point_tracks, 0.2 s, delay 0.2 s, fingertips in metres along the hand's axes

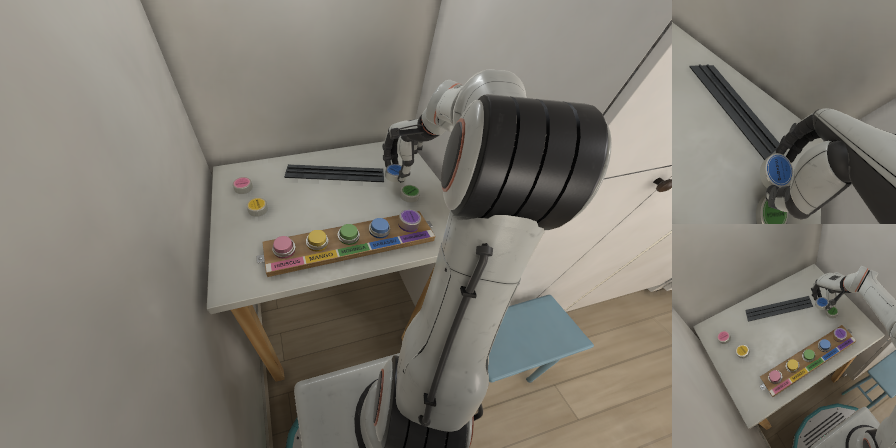R 186 -169 869, 0 66 75, -26 -73 64, 52, tips 21 30 177, 34 104 178, 9 103 178, -15 60 80, -31 59 72. Camera 622, 0 -67 -75
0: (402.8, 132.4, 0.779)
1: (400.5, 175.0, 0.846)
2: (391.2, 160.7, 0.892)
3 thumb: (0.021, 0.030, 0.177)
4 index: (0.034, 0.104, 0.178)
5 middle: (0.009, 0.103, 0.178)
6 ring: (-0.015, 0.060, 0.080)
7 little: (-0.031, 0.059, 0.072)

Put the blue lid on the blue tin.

0: (397.1, 149.1, 0.725)
1: (394.7, 191.6, 0.796)
2: (385.7, 179.1, 0.832)
3 thumb: (0.022, 0.045, 0.174)
4 index: (0.033, 0.095, 0.177)
5 middle: (0.009, 0.095, 0.176)
6 ring: (-0.015, 0.061, 0.080)
7 little: (-0.030, 0.059, 0.072)
